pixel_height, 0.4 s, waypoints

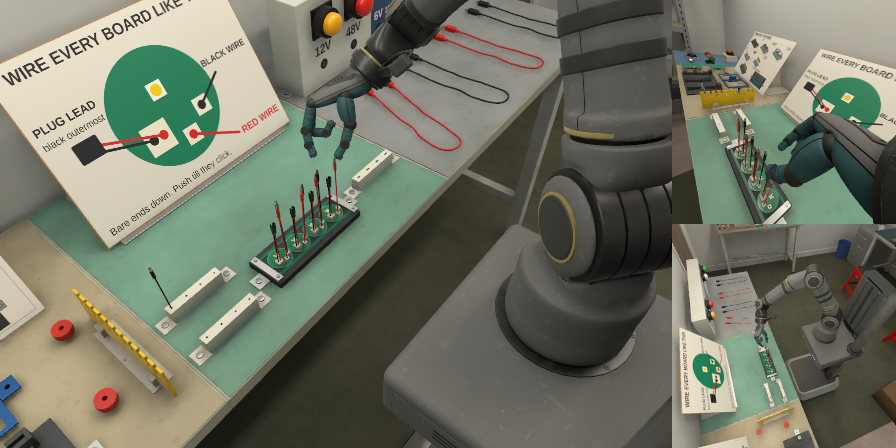R -36 487 599, -11 85 -52, -99 -4 15, 13, tips 12 21 104, 13 58 105, 6 36 62. Base. Camera 635, -3 73 68, 100 4 0

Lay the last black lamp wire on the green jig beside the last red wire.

R227198152502500497501t500500500i500500500m500500500 B500500500
